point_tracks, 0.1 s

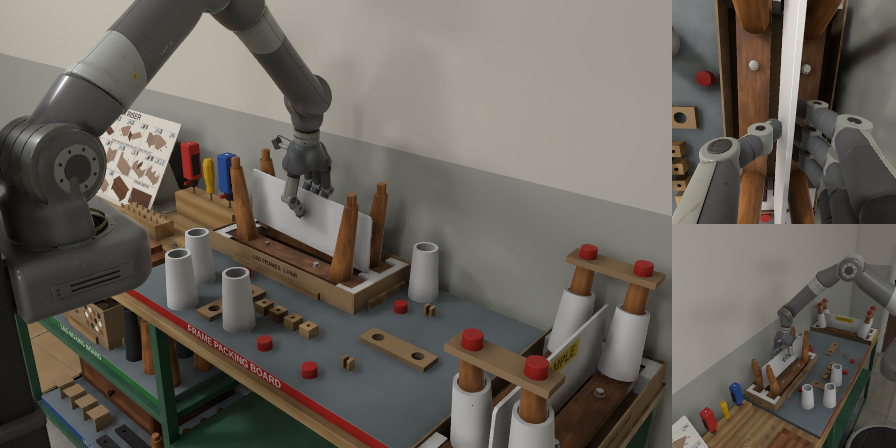R -76 -41 1536, -5 84 53, 68 -36 64, 0, tips 0 -13 176, 30 11 178, 0 10 178, -30 10 179. Base. Camera 1515, 0 -92 -39
0: (304.6, 161.1, 1.472)
1: (300.2, 207.3, 1.530)
2: (306.1, 204.5, 1.543)
3: (0.000, -0.013, 0.176)
4: (0.030, 0.011, 0.178)
5: (0.000, 0.010, 0.178)
6: (-0.030, 0.010, 0.179)
base: (0.000, 0.000, 0.000)

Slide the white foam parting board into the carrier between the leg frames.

0: (304.5, 165.0, 1.475)
1: (300.1, 211.0, 1.533)
2: (306.0, 208.1, 1.546)
3: (0.000, -0.005, 0.173)
4: (0.030, 0.006, 0.176)
5: (0.000, 0.003, 0.175)
6: (-0.030, 0.004, 0.176)
